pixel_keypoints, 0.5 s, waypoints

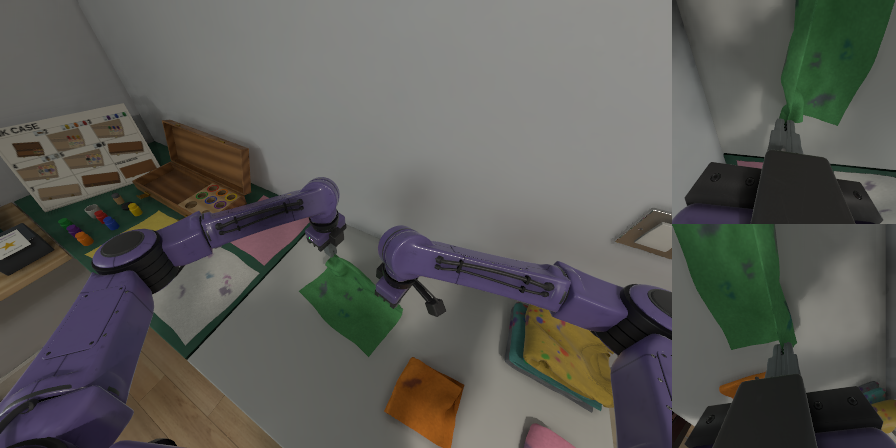R 137 178 591, 9 63 78, 68 -60 41, 2. L -15 73 691, 9 62 78, -68 61 -41, 2. Base. Head 6 46. Camera 1454, 0 -70 -72

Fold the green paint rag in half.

R540624499535657498538650494 L468540496473580495476574491 B500500500
